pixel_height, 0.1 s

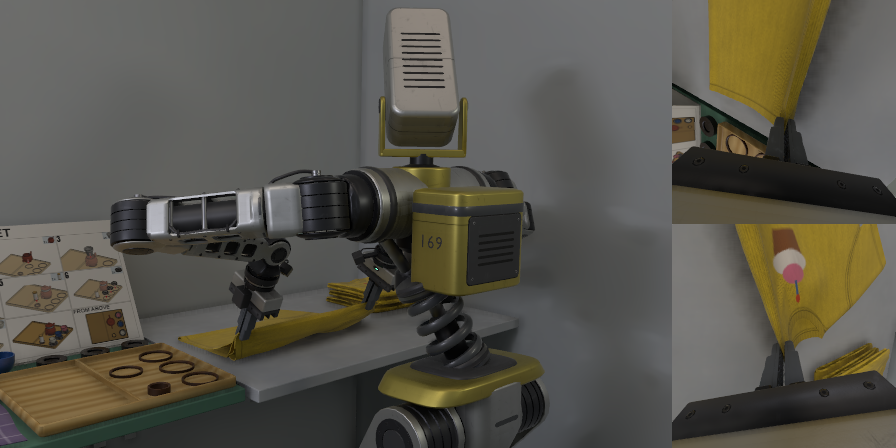R 84 370 1619, -30 90 30, -64 -43 64, 5. L -186 372 1344, -30 91 30, 65 42 -63, 3. Base. Camera 432, 0 11 99, 100 -1 0

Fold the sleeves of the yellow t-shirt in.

R370307052503500503501 L246337051503500504497 B500500500
